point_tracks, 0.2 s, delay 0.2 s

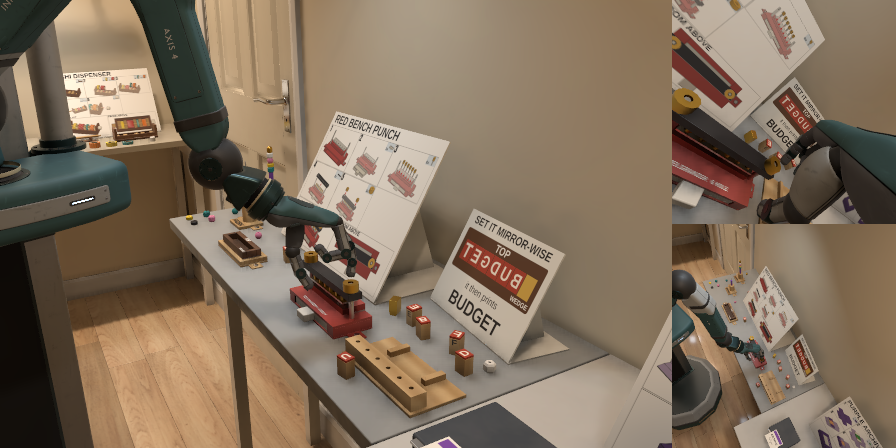R -10 77 942, 26 95 16, 96 -28 10, 34, tips 15 13 124, 15 80 125, 6 44 74. Base. Camera 474, -3 -95 -32
0: (306.9, 198.0, 0.922)
1: (311.2, 279.0, 0.939)
2: (345.0, 268.9, 0.944)
3: (0.015, 0.013, 0.124)
4: (0.015, 0.080, 0.125)
5: (0.006, 0.044, 0.074)
base: (0.000, 0.000, 0.000)

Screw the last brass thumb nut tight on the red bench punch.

0: (322.5, 191.7, 0.942)
1: (325.0, 273.0, 0.936)
2: (357.1, 264.0, 0.954)
3: (0.015, 0.012, 0.124)
5: (0.006, 0.044, 0.073)
